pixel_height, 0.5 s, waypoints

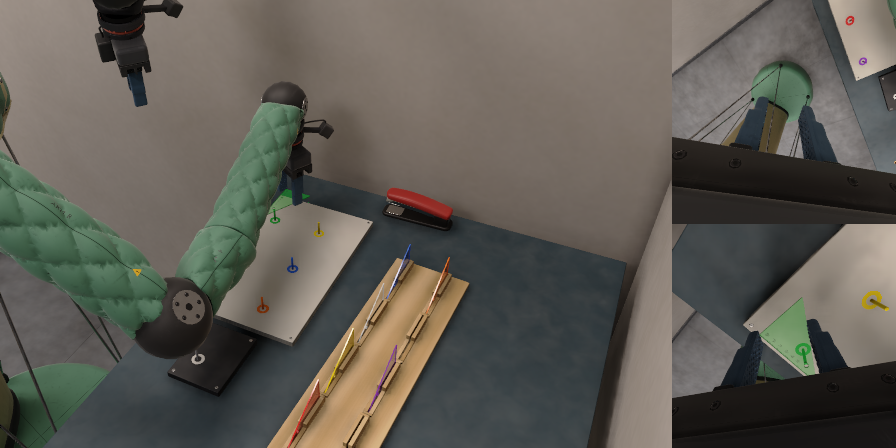R -102 876 1156, 0 100 0, 57 0 -82, 49. L -338 572 1039, -6 98 17, 38 18 -91, 35. Camera 931, 0 64 77, 100 1 0

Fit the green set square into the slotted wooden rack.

R293188095495490475490 L153093407511470502495
